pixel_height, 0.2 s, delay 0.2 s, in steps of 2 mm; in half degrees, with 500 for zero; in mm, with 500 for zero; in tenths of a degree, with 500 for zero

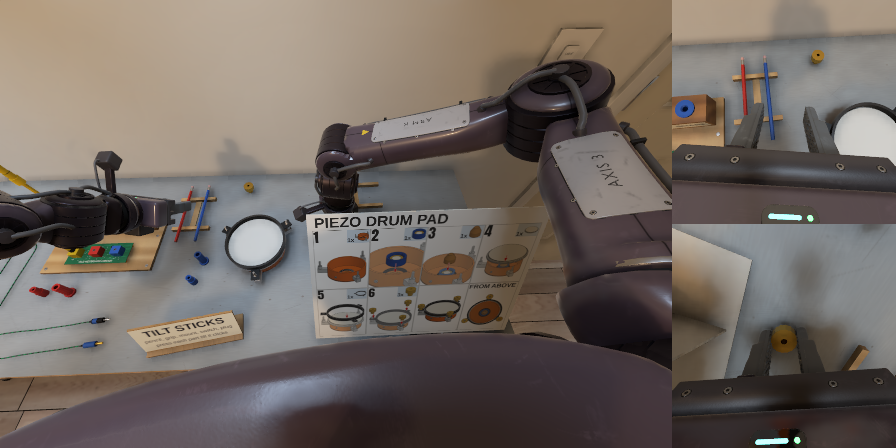R 7 598 345, 0 100 0, -47 0 88, 26. L -355 468 344, 8 74 67, 99 1 -13, 44. Base. Camera 1427, 0 85 53, 100 0 0

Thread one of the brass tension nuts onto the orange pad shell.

R326220444500489500493 L191215471497487500483 B500500500
